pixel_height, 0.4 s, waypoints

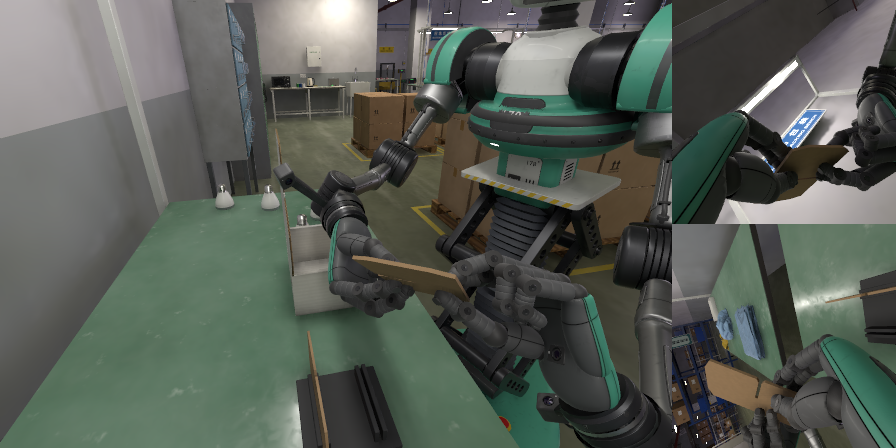R 59 197 270, 60 -28 -75, -36 74 -57, 0, tips 15 41 124, 24 54 125, 5 53 125, -10 43 56, -22 42 51. L 102 188 239, -96 -25 13, -28 74 -61, 0, tips 15 -40 125, 24 -53 126, 6 -54 125, -10 -40 66, -21 -39 59. Base. Camera 422, -1 44 90, 100 2 0

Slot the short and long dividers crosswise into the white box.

R399280226500500500501t500498500i500502500m500501500r500499500l500500500 L454292235500500500501t504470485i496515493m499512492r500500496l501499495 B500500500
